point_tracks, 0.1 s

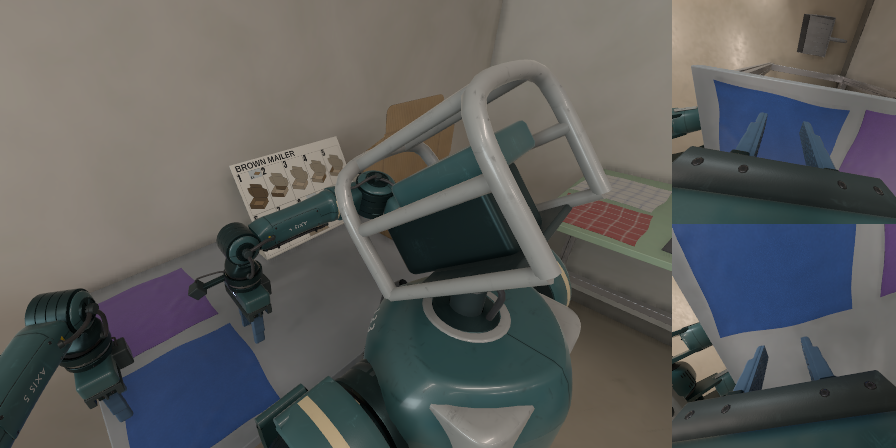R -172 215 698, 0 87 50, -62 -39 68, 46. L -365 299 572, 5 85 53, -62 -39 68, 46. Base. Camera 624, -2 -86 -52
0: (244.1, 281.6, 0.639)
1: (259.2, 336.9, 0.675)
2: (244.9, 317.5, 0.721)
10: (89.3, 353.8, 0.508)
11: (116.6, 385.1, 0.594)
12: (123.6, 414.3, 0.549)
base: (0.000, 0.000, 0.000)

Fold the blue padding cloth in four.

0: (244.2, 281.5, 0.639)
1: (259.3, 336.8, 0.676)
2: (245.0, 317.4, 0.721)
10: (93.6, 352.9, 0.509)
11: (120.4, 384.4, 0.595)
12: (127.7, 413.4, 0.550)
base: (0.003, 0.006, 0.000)
